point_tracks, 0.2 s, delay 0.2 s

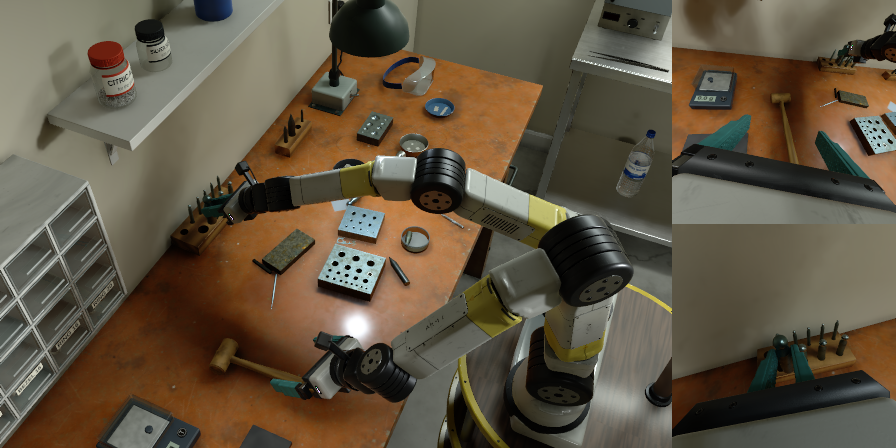R -305 -40 1718, -72 10 69, 48 -64 60, 24. L -69 265 1328, -58 11 81, 64 -56 53, 110. Camera 1338, 0 -68 -73
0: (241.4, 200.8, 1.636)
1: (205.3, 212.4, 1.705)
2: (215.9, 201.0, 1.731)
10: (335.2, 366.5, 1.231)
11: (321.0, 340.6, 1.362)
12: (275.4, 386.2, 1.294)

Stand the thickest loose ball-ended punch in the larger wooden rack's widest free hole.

0: (231.8, 205.9, 1.646)
1: (200.0, 215.6, 1.723)
2: (204.9, 210.4, 1.736)
10: (335.1, 366.4, 1.231)
11: (321.0, 340.5, 1.362)
12: (275.4, 386.2, 1.294)
